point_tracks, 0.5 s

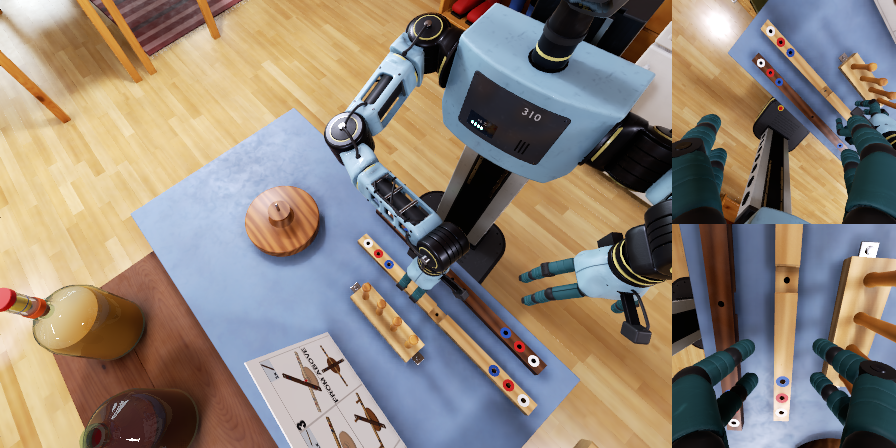R 195 130 818, 4 41 91, -73 64 -25, 52, tips 19 -34 131, 19 34 131, -19 34 131, -19 -34 131. L 372 107 559, 5 42 90, -99 -7 9, 112, tips 19 66 131, 19 -66 131, -19 -66 131, -19 66 131. Base. Camera 910, -5 -43 -90
0: (430.0, 263.5, 0.709)
1: (429.8, 269.0, 0.827)
2: (409.0, 290.2, 0.809)
3: (0.019, -0.034, 0.131)
4: (0.019, 0.034, 0.131)
5: (-0.019, 0.034, 0.131)
6: (-0.019, -0.034, 0.131)
10: (623.1, 267.3, 0.450)
11: (527.6, 287.4, 0.565)
12: (615.7, 294.7, 0.553)
13: (0.019, 0.066, 0.131)
14: (0.019, -0.066, 0.131)
15: (-0.019, -0.066, 0.131)
16: (-0.019, 0.066, 0.131)
base: (0.000, 0.000, 0.000)

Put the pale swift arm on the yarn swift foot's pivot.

0: (431.5, 277.4, 0.742)
1: (432.5, 282.0, 0.859)
2: (411.4, 301.6, 0.842)
10: (622.5, 266.9, 0.451)
11: (527.1, 287.0, 0.565)
12: (615.1, 294.2, 0.553)
